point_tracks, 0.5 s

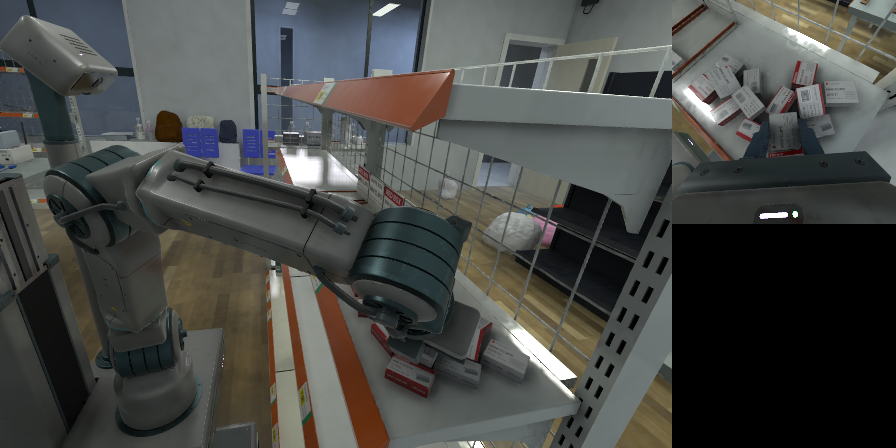R 117 149 419, 29 53 80, 82 29 -49, 39. Base. Camera 1280, 5 -92 -38
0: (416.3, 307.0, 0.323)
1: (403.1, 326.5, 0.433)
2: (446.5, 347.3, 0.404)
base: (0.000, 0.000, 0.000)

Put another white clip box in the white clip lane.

0: (393.8, 248.9, 0.367)
1: (403.1, 287.0, 0.467)
2: (431.3, 307.2, 0.431)
